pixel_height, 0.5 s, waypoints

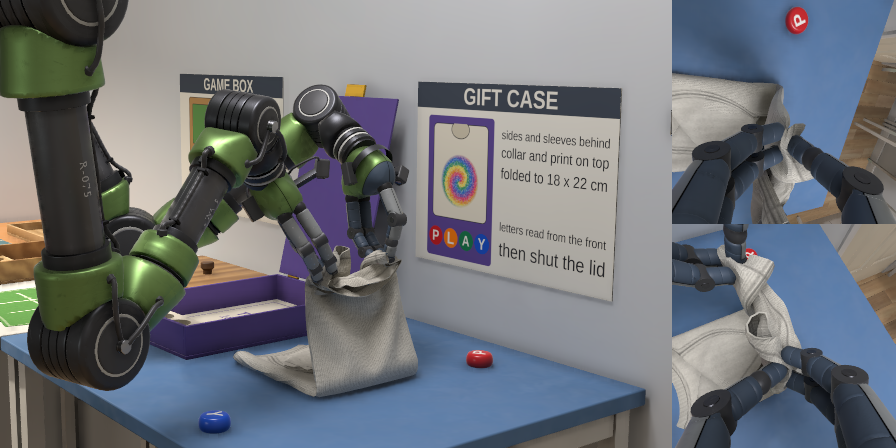R -20 285 1415, 52 86 1, 27 -15 -95, 0, tips 0 -6 145, 12 6 148, -12 6 146. L 68 277 1489, 19 94 -29, 62 -34 -70, 1, tips 0 11 146, 12 -8 146, -12 -7 147. Base. Camera 454, 0 16 99, 100 0 0

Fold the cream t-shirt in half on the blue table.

R300278145491502502501t500528483i500475486m500480489 L361263152492499496499t500470482i500523488m500524487 B500500500
